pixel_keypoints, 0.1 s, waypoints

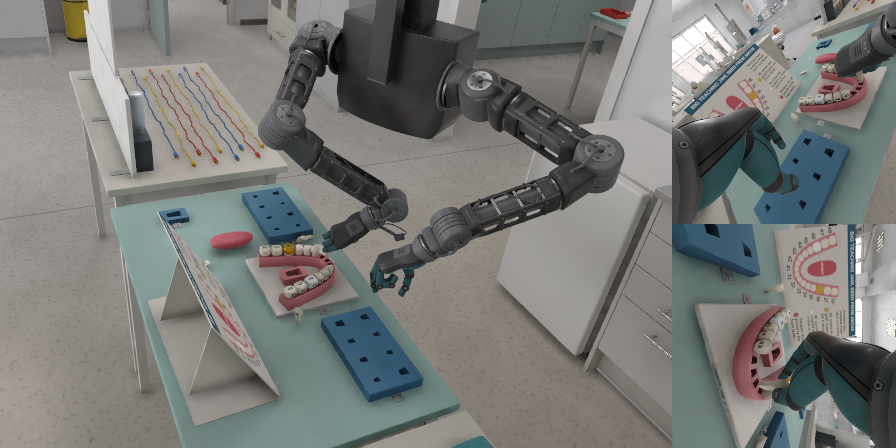R -19 63 1695, -53 31 79, -70 36 -62, 5, tips 16 31 124, 16 58 126, 7 45 63, -10 43 56. L 122 151 1440, -10 83 55, 99 13 -2, 29, tips 15 -16 125, 15 -76 126, 7 -44 75, -10 -40 66. Base. Camera 1082, 9 -83 -55

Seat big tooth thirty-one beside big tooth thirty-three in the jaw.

R516514501494532499490536502t501505499i500496499m500500503r500499503 L559533500562598501539594501t500501500i500500500m500500500r500501499 B500500500
